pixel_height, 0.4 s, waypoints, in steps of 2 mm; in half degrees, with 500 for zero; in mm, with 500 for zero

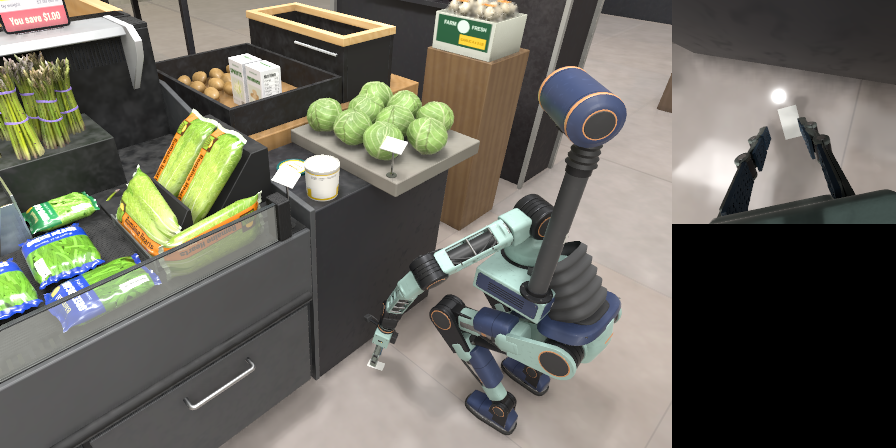R 166 1517 1205, -14 99 5, 39 1 92, 50. Camera 1584, 0 58 81, 100 0 0

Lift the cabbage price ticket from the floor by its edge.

R375357019500500500500
